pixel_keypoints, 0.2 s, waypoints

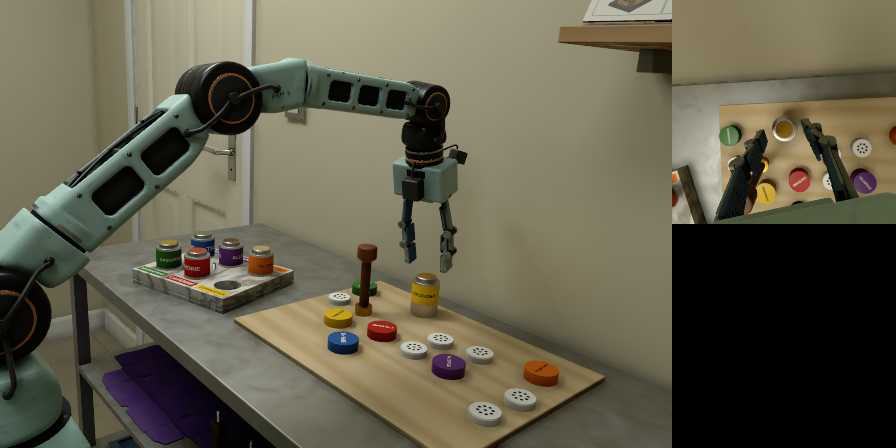R 166 57 1097, 10 90 43, 79 19 -58, 61. Base. Camera 450, 5 -97 -25

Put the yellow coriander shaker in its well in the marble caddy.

R587454500571538500610553500 B501501500
